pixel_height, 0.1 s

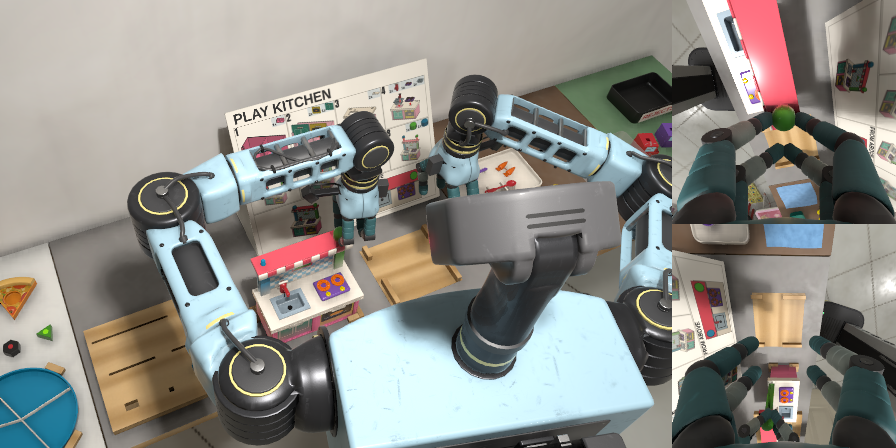R 252 889 731, 0 100 -1, 46 -1 -89, 51, tips 19 -34 130, 19 34 131, -19 34 131, -19 -34 131. L 94 927 684, 0 100 0, -19 0 98, 18, tips 19 17 130, 19 -18 131, -19 -6 127, -19 6 127. Base. Camera 1109, 6 80 60, 100 -7 0

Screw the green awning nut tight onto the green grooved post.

R442198221500500500501t500500500i500501500m500501500r500499500 L350232181500525500485t500487495i500523490m500509495r500491495 B500500500
